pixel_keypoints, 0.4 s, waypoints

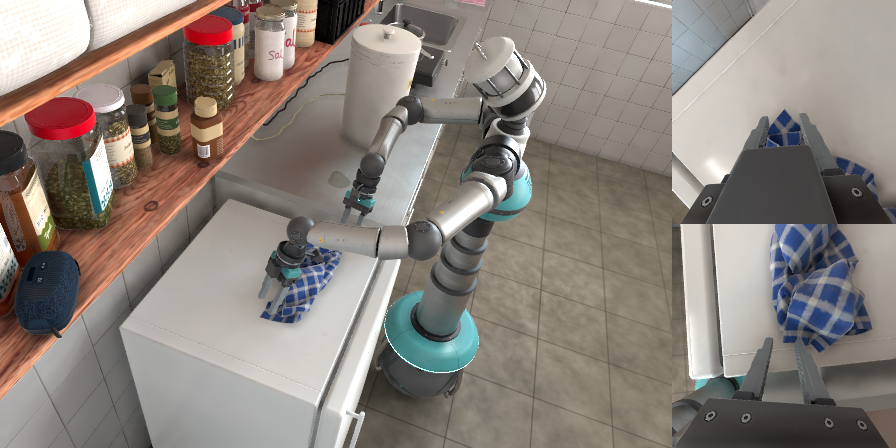R 29 41 1501, -31 89 33, -86 -42 30, 32. L -171 195 1278, -40 78 47, -53 -62 58, 44. Camera 1926, 12 -73 -67

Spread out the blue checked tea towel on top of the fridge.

R517474501513533506499524502 L447574517
